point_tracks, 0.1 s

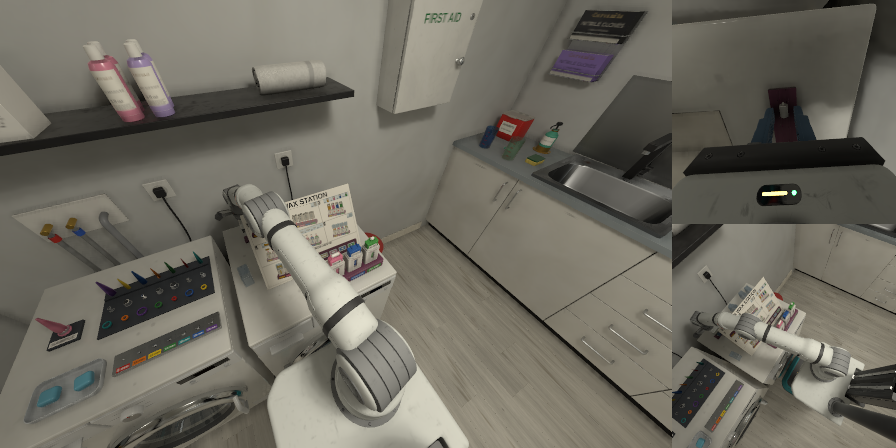R -389 46 1021, 0 70 71, -47 -63 62, 28. Base. Camera 787, 0 -70 -71
0: (241.8, 214.0, 0.935)
1: (250.9, 236.7, 1.006)
2: (248.5, 229.8, 1.036)
base: (0.000, 0.000, 0.000)

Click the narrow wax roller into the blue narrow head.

0: (242.0, 215.0, 0.939)
1: (251.1, 237.5, 1.010)
2: (248.6, 230.6, 1.039)
